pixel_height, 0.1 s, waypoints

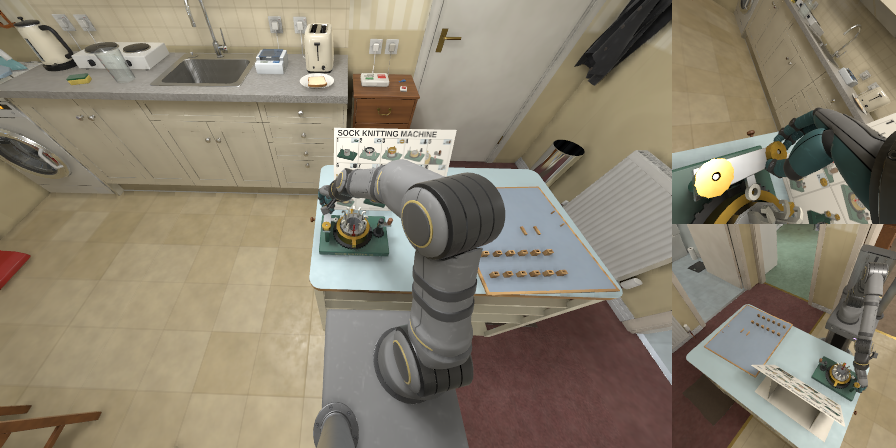R -27 576 484, 0 100 0, -54 0 84, 22, tips 13 21 105, 20 56 106, 5 55 106. Base. Camera 699, 0 81 58, 100 0 0

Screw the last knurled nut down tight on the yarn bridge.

R327206123500513500483t504534486i498483494m499485493 B500500500
